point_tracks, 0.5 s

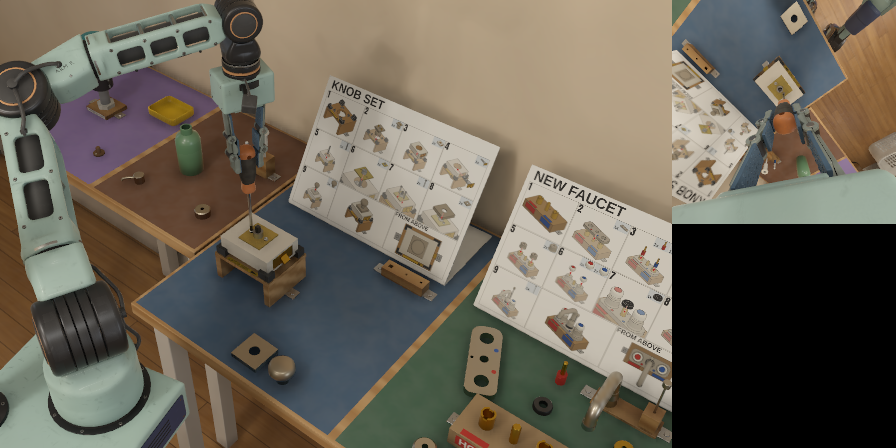R -162 -121 1441, -3 75 66, -88 30 -37, 31. Base. Camera 1963, 1 -75 -66
0: (242.5, 100.5, 1.361)
1: (258.6, 152.7, 1.450)
2: (233.0, 160.2, 1.431)
base: (0.000, 0.000, 0.000)

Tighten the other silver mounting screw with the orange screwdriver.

0: (241.5, 99.7, 1.363)
1: (250.5, 156.1, 1.442)
2: (239.6, 155.7, 1.442)
